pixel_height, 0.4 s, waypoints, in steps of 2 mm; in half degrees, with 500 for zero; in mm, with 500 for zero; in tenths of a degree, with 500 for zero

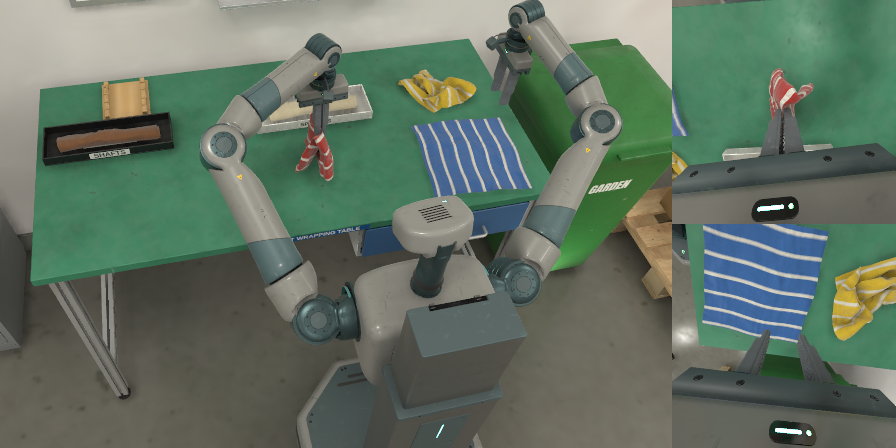R 528 1175 1378, 0 100 0, -24 0 97, 50. L 14 1187 1212, 0 100 0, -95 0 -33, 3. Base. Camera 2195, 4 80 60, 100 -5 0

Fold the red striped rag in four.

R499093510 L319130504500500500497 B500500500
